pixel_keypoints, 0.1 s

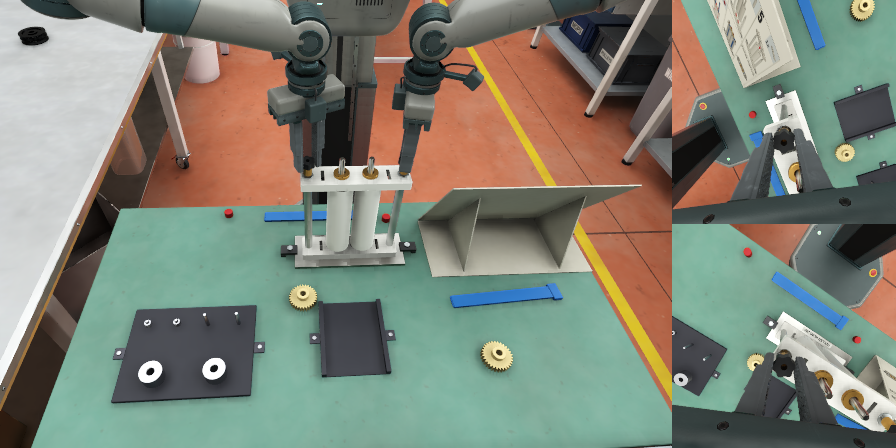R -57 -124 853, -4 67 74, 88 -33 34, 28. L 142 -129 867, -4 67 74, -14 73 -67, 28. Base. Camera 1602, 4 -67 -74

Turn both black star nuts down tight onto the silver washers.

R470329500466405511476406490 L579327502566407514572401489 B500500500
